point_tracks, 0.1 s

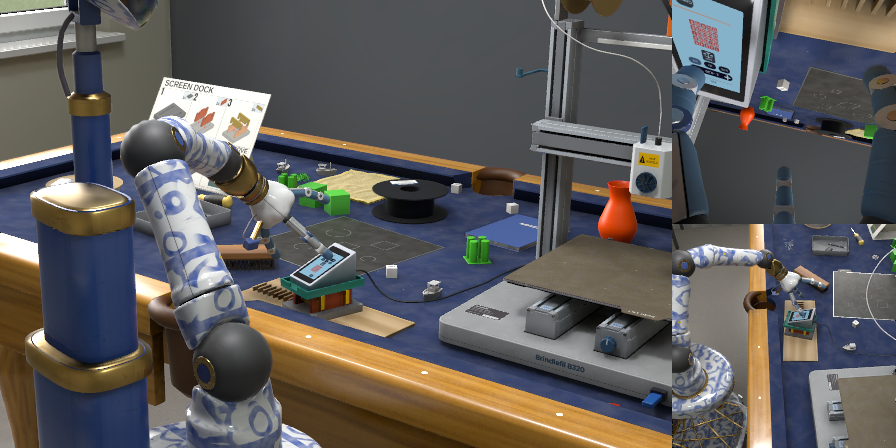R -54 21 2140, 61 53 60, -44 -41 80, 142, tips 0 -82 147, 71 41 147, -71 41 147. Base. Camera 794, 1 -95 -30
0: (266.6, 200.4, 2.068)
1: (325.1, 252.4, 2.075)
2: (289.9, 216.9, 2.205)
3: (0.000, -0.082, 0.147)
4: (0.071, 0.041, 0.147)
5: (-0.071, 0.041, 0.147)
base: (0.000, 0.000, 0.000)

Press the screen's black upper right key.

0: (264.4, 194.7, 2.067)
1: (322.9, 246.8, 2.074)
2: (287.7, 211.4, 2.204)
